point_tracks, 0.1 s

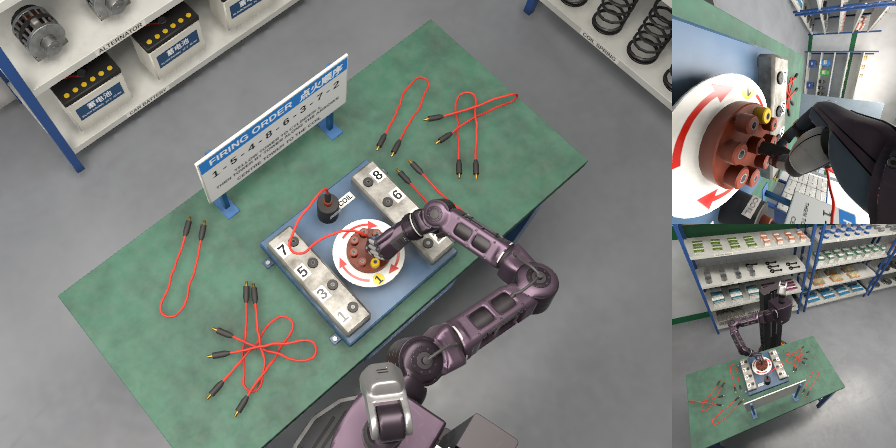R 85 48 1722, -61 -8 79, -49 82 -29, 4, tips 13 28 104, 13 50 105, 5 38 53, -8 36 47, -18 35 43. Base. Camera 1744, 1 -38 -93
0: (404.9, 248.5, 1.628)
1: (372.7, 238.8, 1.726)
2: (368.0, 247.0, 1.719)
3: (0.013, 0.028, 0.104)
4: (0.013, 0.050, 0.105)
5: (0.005, 0.038, 0.053)
6: (-0.008, 0.036, 0.047)
7: (-0.018, 0.035, 0.043)
base: (0.000, 0.000, 0.000)

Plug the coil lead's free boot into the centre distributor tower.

0: (404.9, 248.4, 1.627)
1: (372.9, 238.1, 1.725)
2: (367.7, 247.4, 1.718)
3: (0.013, 0.025, 0.104)
4: (0.013, 0.053, 0.105)
5: (0.005, 0.037, 0.053)
6: (-0.009, 0.036, 0.047)
7: (-0.018, 0.034, 0.044)
